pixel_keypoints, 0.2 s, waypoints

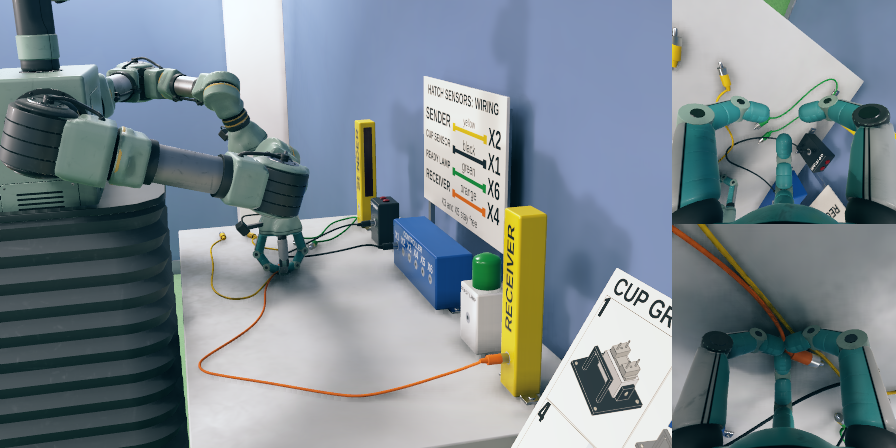R -109 104 1596, 4 97 24, -15 -23 96, 3, tips 0 -8 129, 10 4 130, -9 4 130. L -165 -107 1834, 37 78 50, 26 -60 75, 34, tips 0 25 133, 21 -12 133, -21 -12 133. Base. Camera 530, -3 -96 -27

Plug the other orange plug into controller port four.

R443489500447575502446572498t500500501i496500498m505499498 L408368500432423499426440502t500499500i500500500m500500500
